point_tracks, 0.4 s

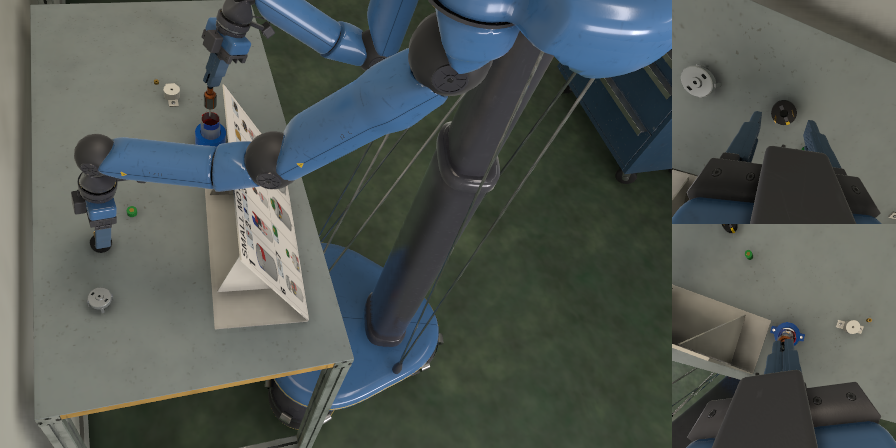R -266 -312 1372, -41 68 60, -63 -69 35, 4. L -482 9 1297, -27 58 77, -39 -79 47, 62. Base. Camera 1198, 16 -56 -81
0: (229.1, 29.8, 1.300)
1: (214.7, 81.5, 1.368)
2: (208.4, 74.7, 1.376)
10: (97.0, 190.6, 1.205)
11: (93.8, 211.6, 1.316)
12: (102.4, 243.6, 1.278)
base: (0.000, 0.000, 0.000)

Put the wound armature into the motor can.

0: (229.9, 42.9, 1.330)
1: (215.2, 92.2, 1.398)
2: (210.1, 86.6, 1.405)
10: (97.2, 190.7, 1.205)
11: (93.9, 211.6, 1.316)
12: (102.6, 243.7, 1.278)
